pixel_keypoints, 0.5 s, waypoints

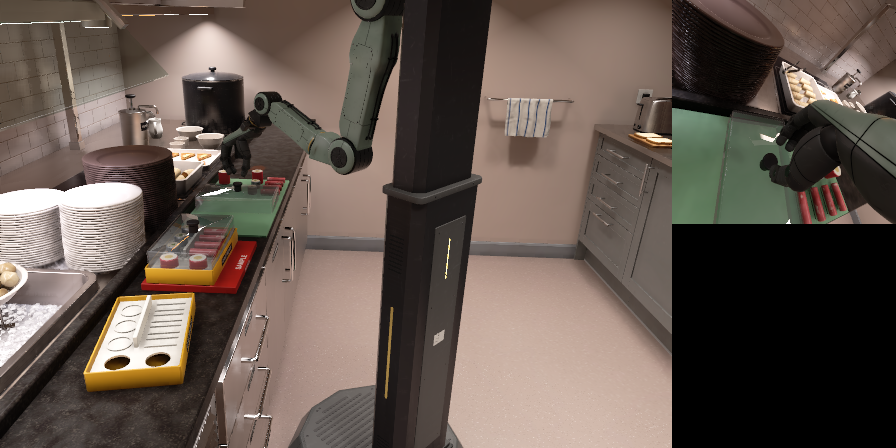R -325 -177 1744, -2 93 37, -84 -22 50, 35, tips 20 29 148, 31 83 150, 8 84 150, -13 48 80. Base. Camera 1510, 2 -93 -37

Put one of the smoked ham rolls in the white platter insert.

R399372502407428501393423504t500500500m500501500r500500500 B500500500
